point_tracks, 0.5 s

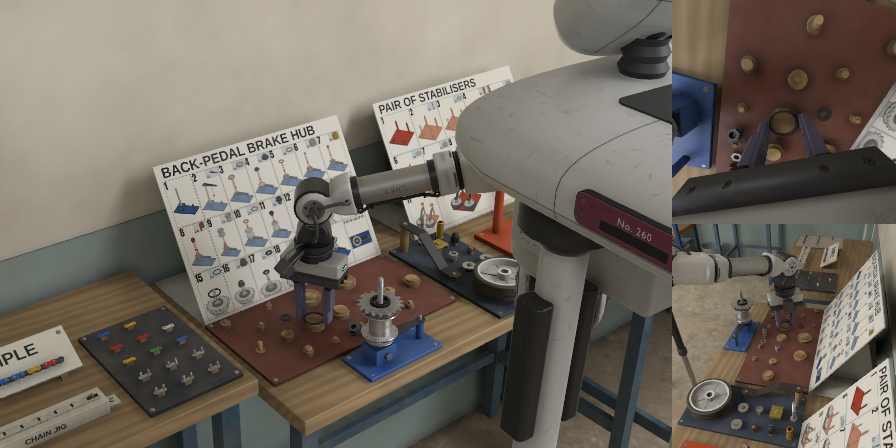R -38 159 1665, -1 88 47, -93 -18 32, 40. Camera 948, 1 -88 -47
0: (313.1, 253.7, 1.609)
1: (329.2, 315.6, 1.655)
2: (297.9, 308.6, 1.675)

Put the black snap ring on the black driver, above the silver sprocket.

0: (335.2, 215.4, 1.538)
1: (349.9, 281.0, 1.585)
2: (319.9, 274.6, 1.603)
